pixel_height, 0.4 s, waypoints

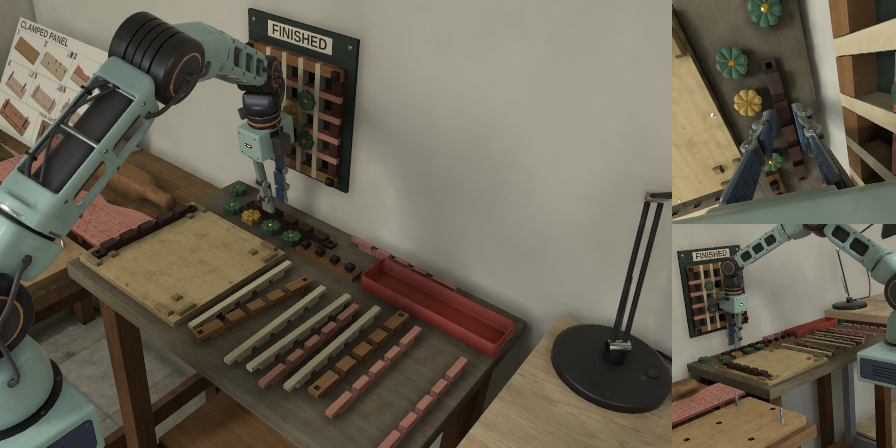R -90 674 1122, 10 99 11, 63 -15 76, 27. Base. Camera 725, 3 55 84, 100 -5 0

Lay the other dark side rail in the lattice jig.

R274204032500500500500 B500500500
